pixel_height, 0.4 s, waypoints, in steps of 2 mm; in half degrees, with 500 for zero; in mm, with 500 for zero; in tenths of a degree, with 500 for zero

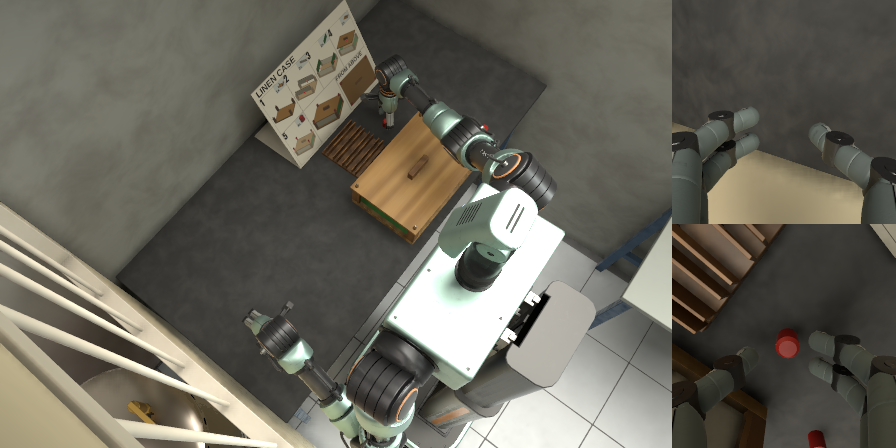R 122 1522 972, 0 100 0, -12 0 99, 40, tips 0 -29 145, 12 28 146, -12 28 147. L -214 1411 292, -27 92 27, 75 38 -54, 40, tips 0 29 145, 12 -28 147, -12 -28 147. Base. Camera 2368, -2 93 38, 100 2 0

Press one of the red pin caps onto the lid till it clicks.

R385121411500500500501t500499500i500500500m500500500 L263327479500500500501t500500500i500500500m500499500 B500500500
